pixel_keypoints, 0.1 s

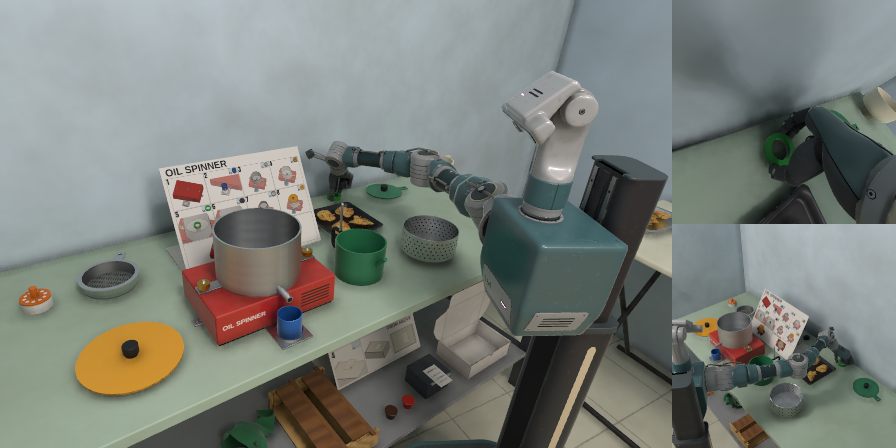R -6 -110 1685, -13 86 48, 28 -44 86, 47, tips 15 16 124, 24 78 125, 6 78 125, -10 40 62, -21 40 56. Base. Camera 1488, 6 -88 -46

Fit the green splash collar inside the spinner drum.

R502402487496452490499444483t501514498i499492499m500492498r500500497l500500498 B500500500
